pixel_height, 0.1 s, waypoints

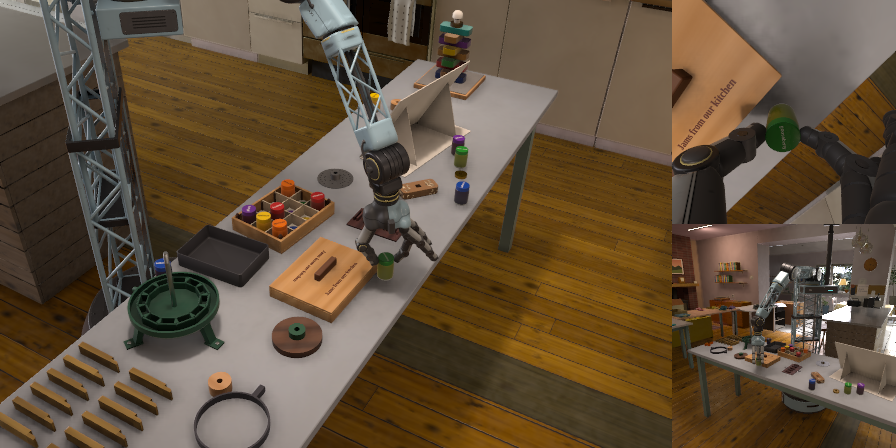R 140 1099 1365, 5 100 1, 99 -6 15, 36, tips 0 -32 176, 30 114 165, 0 27 178, -30 115 165. Base. Camera 1194, 1 59 81, 100 -1 0

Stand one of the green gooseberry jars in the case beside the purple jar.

R385244129500501500486t500508498i500495504m500490497r500495504 B501500500
